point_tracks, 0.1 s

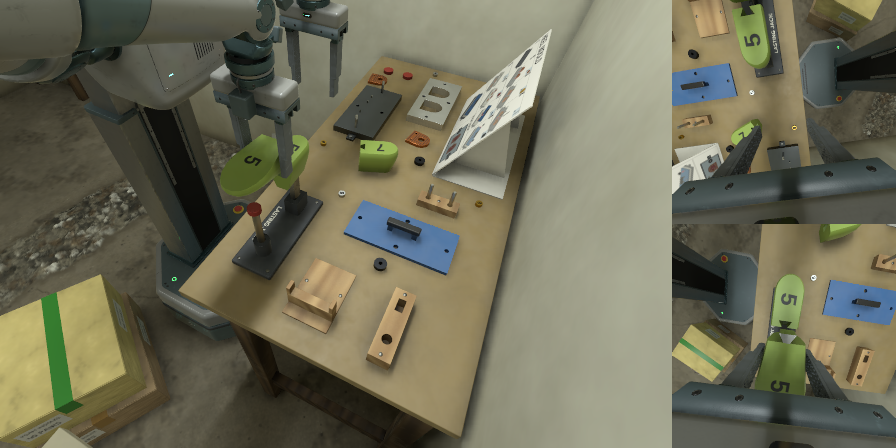R -126 -113 656, -2 63 78, 90 35 -26, 70. L -47 -314 802, -3 62 78, -89 -36 26, 84. Base. Camera 1477, 3 -63 -78
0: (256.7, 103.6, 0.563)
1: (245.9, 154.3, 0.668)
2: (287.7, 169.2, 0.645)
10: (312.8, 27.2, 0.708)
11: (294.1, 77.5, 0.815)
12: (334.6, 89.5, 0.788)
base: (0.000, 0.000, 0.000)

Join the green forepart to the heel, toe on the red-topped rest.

0: (257.2, 112.2, 0.577)
1: (248.6, 161.2, 0.681)
2: (284.8, 174.4, 0.661)
10: (312.9, 27.3, 0.708)
11: (294.2, 77.6, 0.815)
12: (334.8, 89.6, 0.788)
